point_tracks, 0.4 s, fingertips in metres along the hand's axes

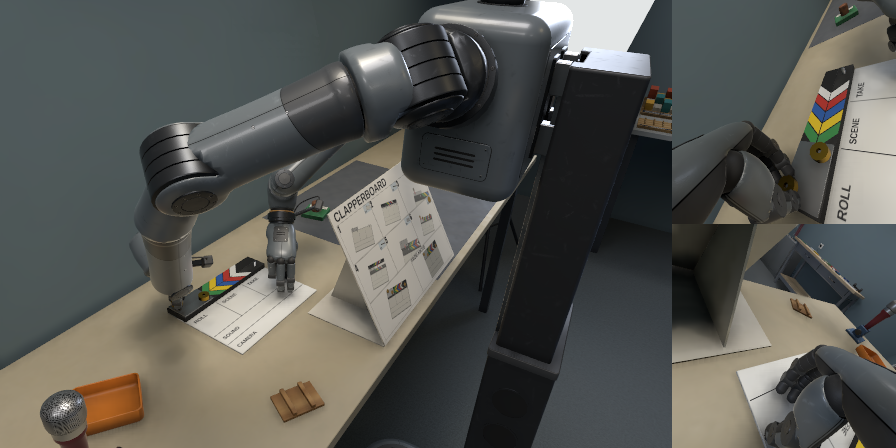R -116 134 1170, -4 87 49, 1 49 -87, 34, tips 17 22 124, 26 73 124, 6 72 124, -13 40 66. L -344 163 1066, -4 88 48, 27 47 -84, 15, tips 18 -30 123, 25 -62 124, 6 -62 124, -14 -43 56. Base. Camera 711, 4 -87 -49
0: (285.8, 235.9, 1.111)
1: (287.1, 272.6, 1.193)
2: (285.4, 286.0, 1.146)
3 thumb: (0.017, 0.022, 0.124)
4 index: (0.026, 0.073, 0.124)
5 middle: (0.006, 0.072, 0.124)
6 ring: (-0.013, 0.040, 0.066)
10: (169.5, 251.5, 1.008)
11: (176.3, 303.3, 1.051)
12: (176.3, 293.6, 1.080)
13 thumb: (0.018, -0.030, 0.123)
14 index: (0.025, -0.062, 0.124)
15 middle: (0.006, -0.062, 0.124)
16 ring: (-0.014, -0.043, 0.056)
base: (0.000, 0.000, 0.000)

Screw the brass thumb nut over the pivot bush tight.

0: (286.2, 237.8, 1.116)
1: (287.6, 274.6, 1.198)
2: (285.9, 287.9, 1.150)
3 thumb: (0.018, 0.022, 0.124)
4 index: (0.026, 0.072, 0.125)
10: (169.5, 251.4, 1.011)
11: (176.3, 301.2, 1.059)
12: (176.6, 295.7, 1.076)
13 thumb: (0.018, -0.049, 0.117)
14 index: (0.024, -0.055, 0.122)
15 middle: (0.006, -0.055, 0.122)
16 ring: (-0.013, -0.042, 0.057)
